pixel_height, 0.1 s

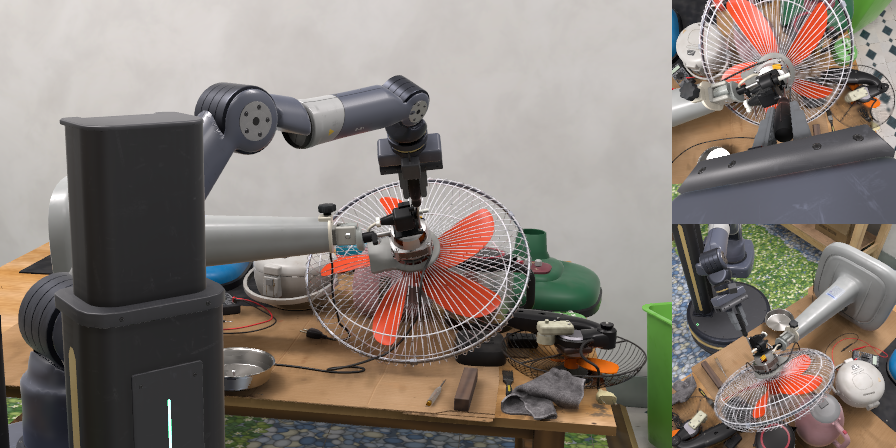R 148 327 1731, 16 79 60, 99 -13 -9, 21. Camera 683, 0 22 98, 100 -1 0

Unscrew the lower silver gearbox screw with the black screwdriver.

R413189356510545535480
